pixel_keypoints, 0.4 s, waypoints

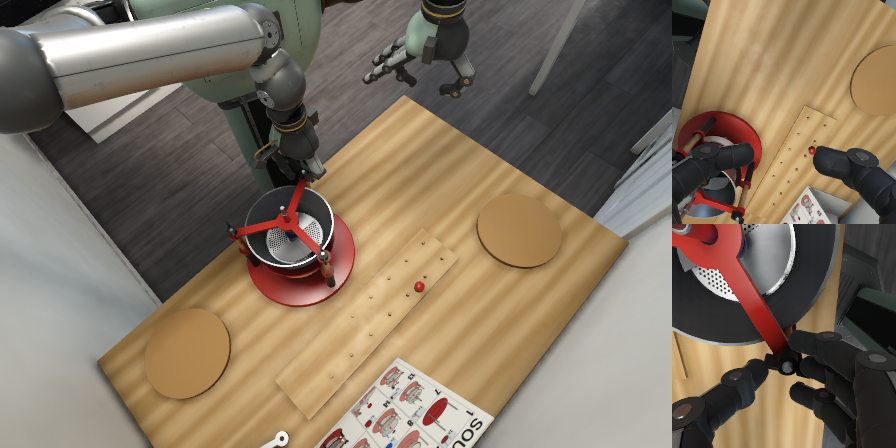R -66 -109 793, 7 43 90, -75 -57 33, 24, tips 0 -21 144, 23 12 145, 0 20 146, -23 10 145. L 159 -234 677, 7 43 90, 91 33 -23, 40, tips 0 29 129, 23 -102 129, 0 -28 130, -23 -102 129. Base. Camera 873, -7 -43 -90

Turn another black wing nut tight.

R456361500470422505462414496t500512496i500500500m500492498r500500500 L601206500607304499571290501t500500499i500500501m500499500r500500500 B500500500
